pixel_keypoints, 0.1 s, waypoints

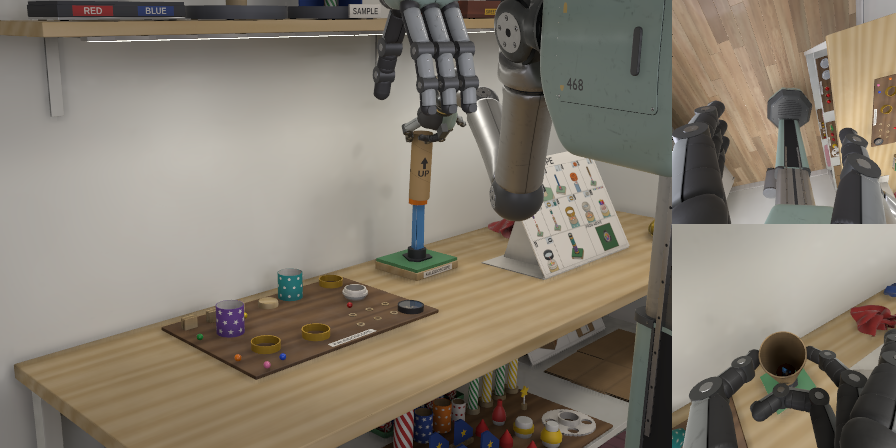R 213 -212 1980, -20 37 91, 97 -8 24, 47, tips 0 -34 144, 23 104 128, 0 30 147, -23 -22 98. L 82 -141 867, 0 97 25, -39 -23 89, 126, tips 0 76 145, 23 -74 147, 0 -74 147, -23 -74 147. Base. Camera 634, 0 -97 -25

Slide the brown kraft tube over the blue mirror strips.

R599331505575371504595369503t500506499i500500500m500492498r500500501 L578134499 B500500500
